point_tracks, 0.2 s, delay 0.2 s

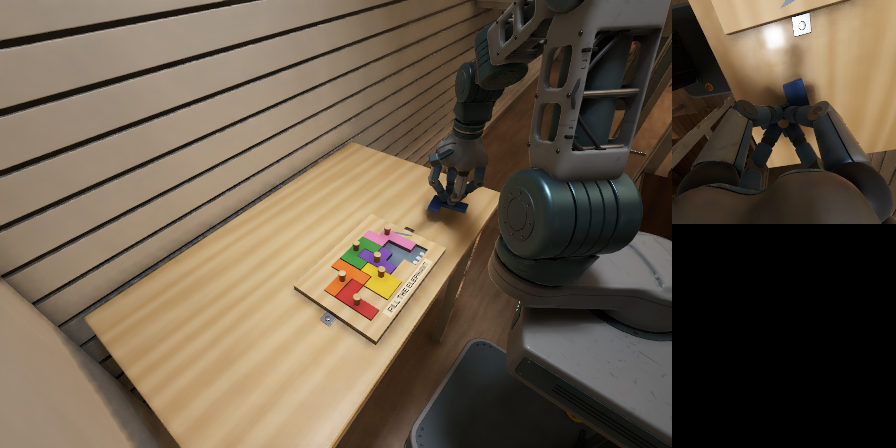R 275 -69 776, 4 74 67, 11 -67 73, 9, tips 0 -14 157, 13 0 158, 0 15 157, -15 0 157. Camera 1302, -3 -75 -67
0: (461.6, 149.0, 0.695)
1: (451.2, 197.7, 0.765)
2: (449.4, 190.3, 0.787)
3: (0.000, -0.014, 0.157)
4: (0.013, 0.000, 0.158)
5: (0.000, 0.015, 0.157)
6: (-0.015, 0.000, 0.157)

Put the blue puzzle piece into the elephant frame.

0: (462.6, 145.0, 0.689)
1: (451.8, 193.3, 0.762)
2: (450.5, 188.3, 0.777)
3: (0.000, 0.003, 0.148)
4: (-0.014, 0.000, 0.141)
5: (0.000, -0.010, 0.141)
6: (0.011, 0.000, 0.141)
